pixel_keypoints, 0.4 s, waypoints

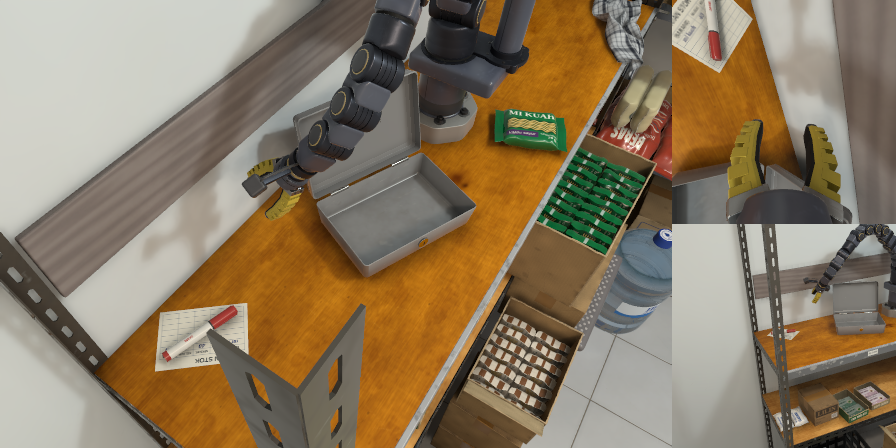R -109 -48 827, -59 36 72, -45 -89 7, 46. Camera 805, -1 -61 -79

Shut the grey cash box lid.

R511273498488361516470313517
